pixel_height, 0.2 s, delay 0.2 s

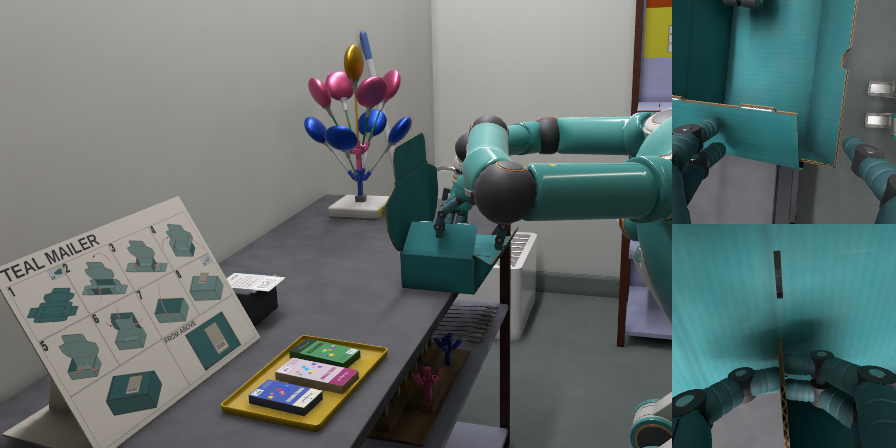R 243 569 1732, -18 98 3, -40 -5 -91, 0, tips 0 -9 128, 12 6 130, -12 6 131. L 245 477 1507, -11 94 32, 92 22 -33, 104, tips 0 61 145, 12 -62 146, -12 -59 146. Base. Camera 593, -2 28 96, 100 6 0

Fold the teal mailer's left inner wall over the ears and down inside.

R452246020500500499500t500516490i500482483m500486492 L471237111503498506516t500508500i500490499m500492500 B500500500
